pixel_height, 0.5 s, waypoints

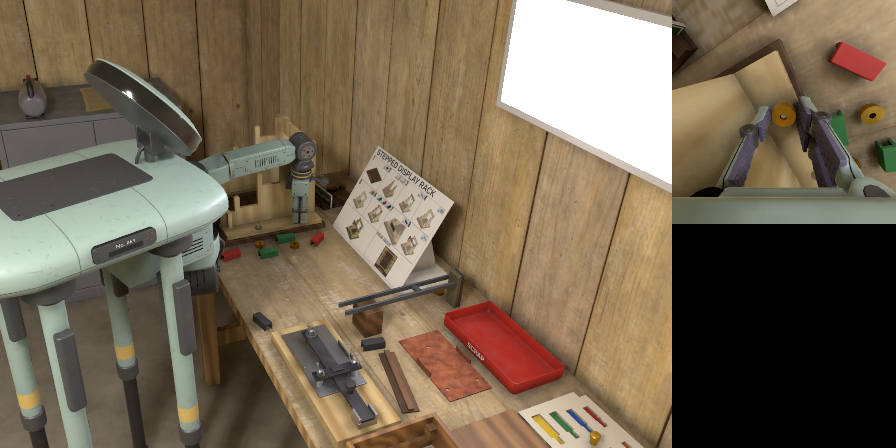R -79 994 1867, -3 99 14, 0 14 -99, 35. Base. Camera 1051, 2 48 88, 100 -4 0

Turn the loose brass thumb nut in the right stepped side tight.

R299212057501471496490 B500500500
